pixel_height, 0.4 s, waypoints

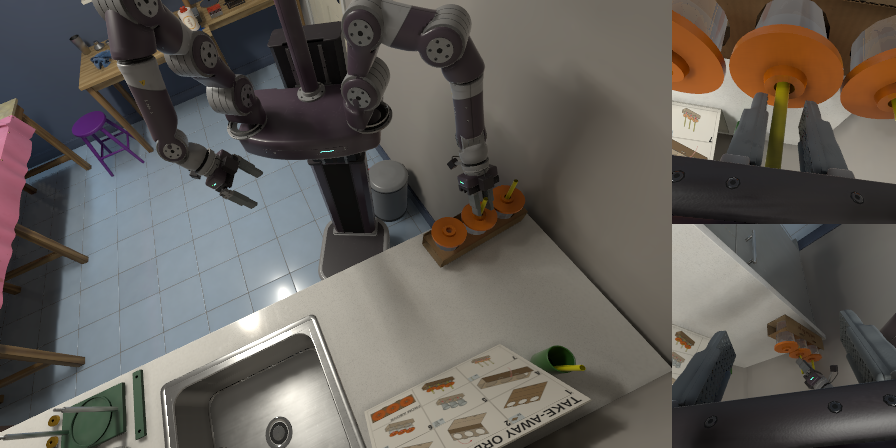R -350 651 519, 53 85 -1, 3 -1 100, 94. L 283 841 500, 20 85 -49, 92 1 40, 30. Base. Camera 998, -16 85 50, 98 18 0

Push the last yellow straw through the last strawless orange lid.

R253187347500500500500 L482206165499500500500 B500499500
